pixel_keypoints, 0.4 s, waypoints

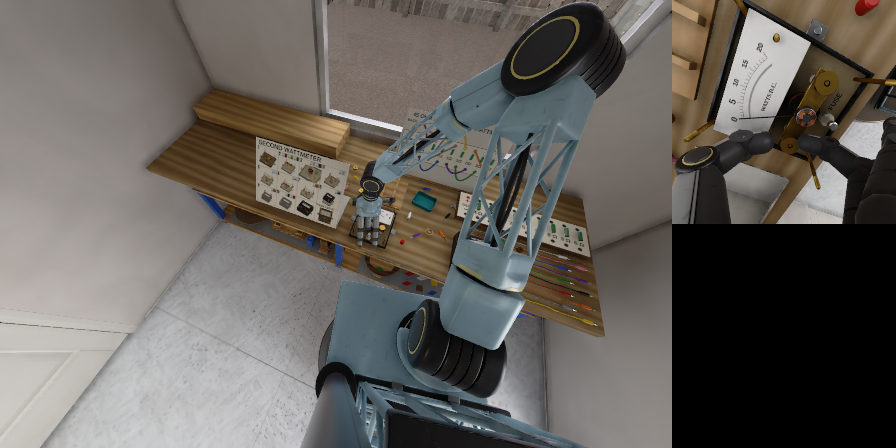R 127 -19 988, 0 49 87, 1 87 -49, 28, tips 0 -25 158, 30 124 157, 0 27 161, -30 124 157. Base. Camera 1662, 0 -49 -87

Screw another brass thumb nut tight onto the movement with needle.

R526469501522487497523497504t500498500m500495498r500500500 B500500501
